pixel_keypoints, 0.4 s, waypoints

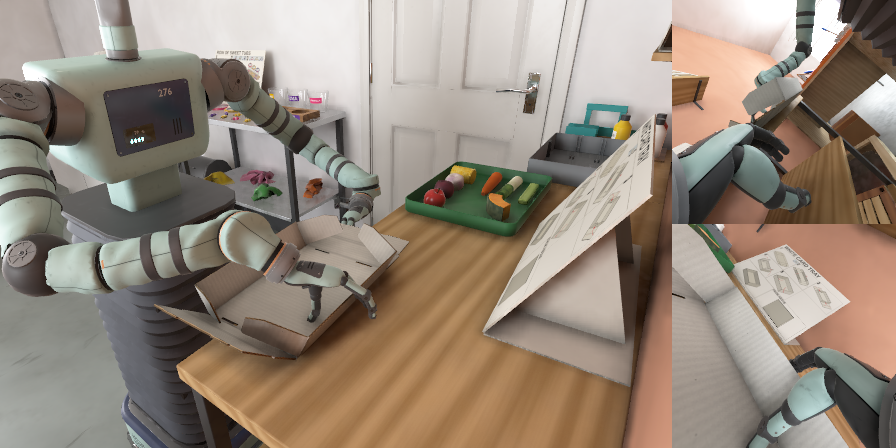R 10 144 670, 34 86 37, 92 -22 -33, 81, tips 12 -15 100, 18 89 104, 4 90 105. L 29 58 1043, -10 99 -11, 23 13 96, 48, tips 13 -8 105, 18 -70 105, 4 -69 105. Base. Camera 1315, -4 -89 -45

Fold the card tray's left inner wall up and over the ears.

R478546503477646501535631501t497499500i500500500 L514442466512517470506513460t500500500i500500500m500500500
